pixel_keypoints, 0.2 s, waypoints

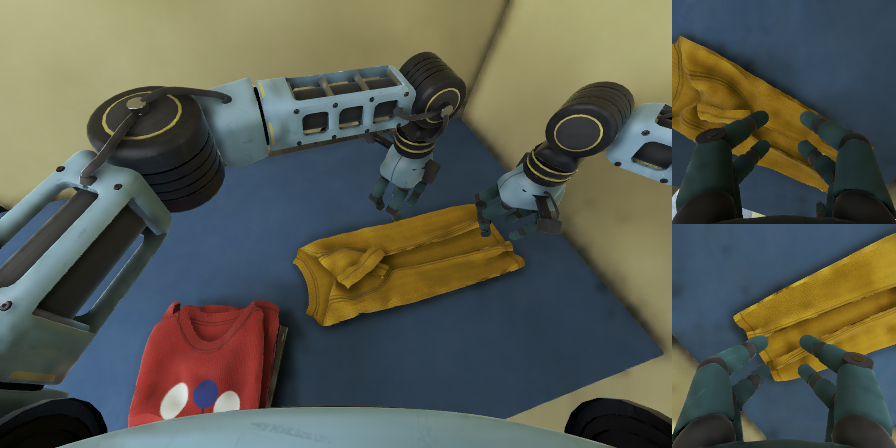R 295 0 522, 0 55 83, -99 -11 7, 32, tips 18 -24 131, 19 24 131, -19 24 131, -19 -24 131. L 114 -41 540, 0 56 83, 69 -60 41, 32, tips 18 24 131, 19 -24 131, -19 -24 131, -19 24 131. Base. Head 0 56. Camera 536, 0 -56 -83

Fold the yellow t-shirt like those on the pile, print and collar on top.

R700434494678503496646500493t500500500i500500500m500500500r500500500 L576387510570450505555470513t500500500i500500500m500499500r500501500 B500500500
